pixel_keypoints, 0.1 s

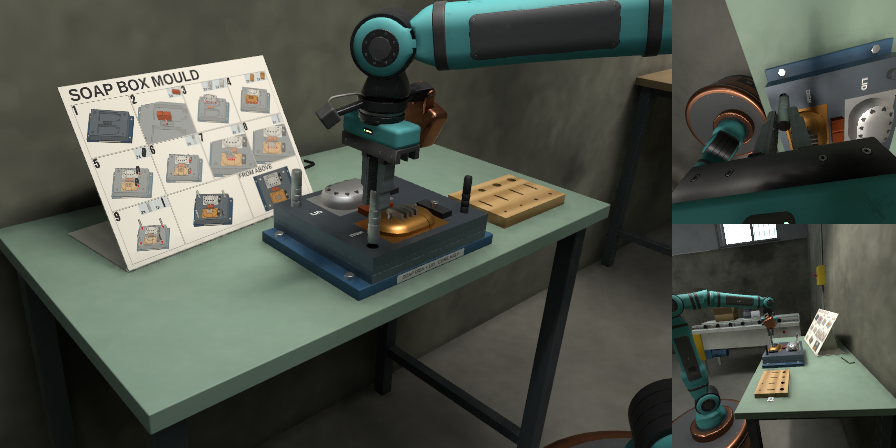R 59 -37 959, -4 90 42, -65 -35 68, 17. Camera 1332, 3 -91 -42

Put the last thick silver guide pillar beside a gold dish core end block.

R543343501543465507533459495
